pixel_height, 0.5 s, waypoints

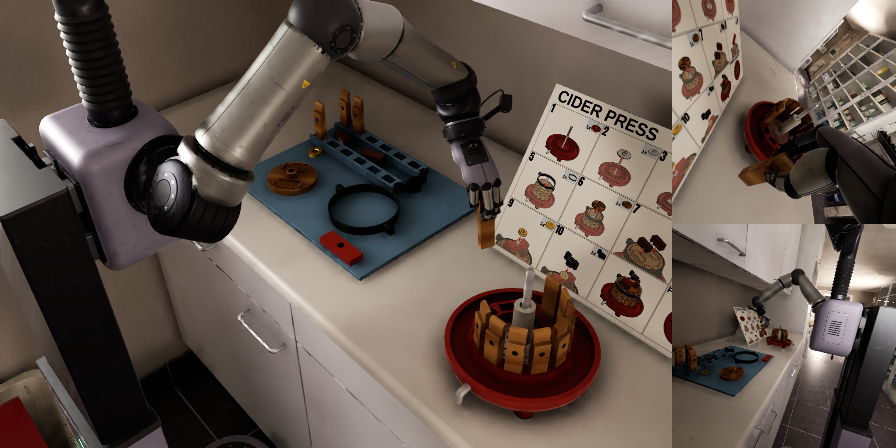R 188 713 904, 8 100 -1, 20 -2 -98, 10, tips 12 28 104, 20 50 105, 5 50 105, -9 36 48. Base. Camera 868, -4 63 78, 100 7 0

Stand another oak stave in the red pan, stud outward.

R527251157499562498490t502511497i499495499m499495498r500500500 B500500500
